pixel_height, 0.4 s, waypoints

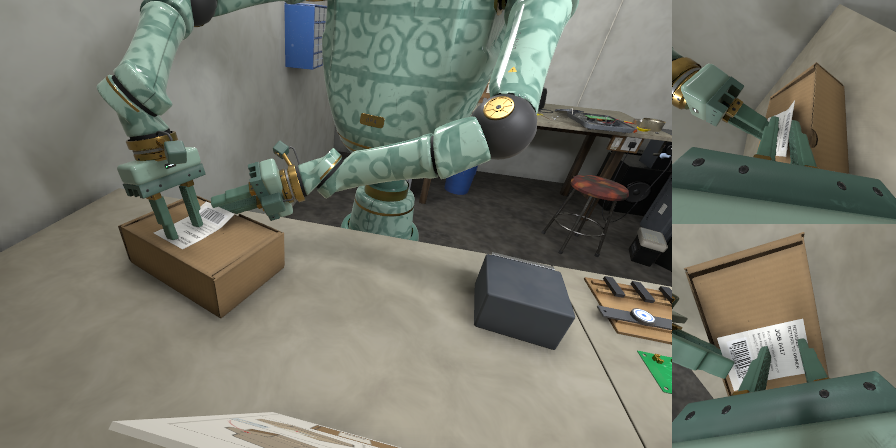R -238 319 479, 19 97 -12, -53 0 -85, 39. L -192 312 541, -94 29 -17, 22 90 37, 16. Base. Camera 414, 3 53 85, 100 -6 0

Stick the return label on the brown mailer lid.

R183226093500500500501 L224202104500500500500 B500500500
